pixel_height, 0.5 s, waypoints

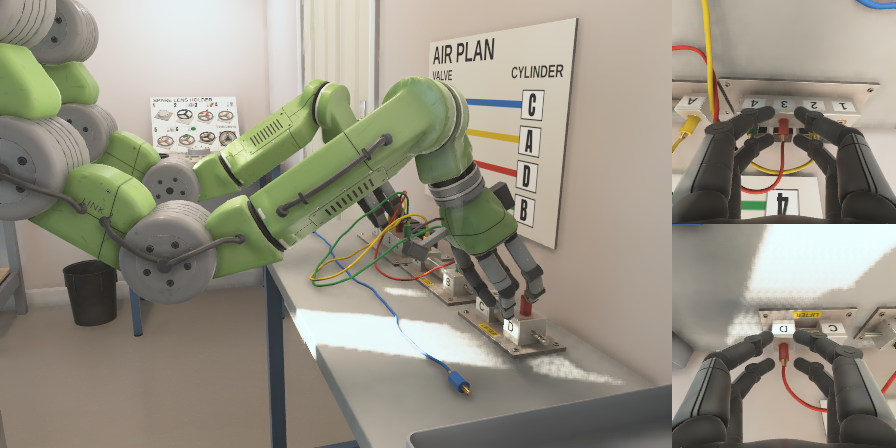R 212 253 638, 47 87 14, -29 0 96, 20, tips 18 -18 146, 18 18 146, -18 19 146, -18 -19 146. L 98 253 1042, 47 87 14, -29 0 96, 20, tips 18 18 147, 18 -18 146, -18 -19 146, -18 19 146. Base. Camera 321, 0 24 97, 100 1 0

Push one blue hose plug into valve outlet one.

R461284096473479516501t500500500i500500500m500499500r500501500 L343202096516523526501t500500500i500500500m500500500r500499500 B500500500
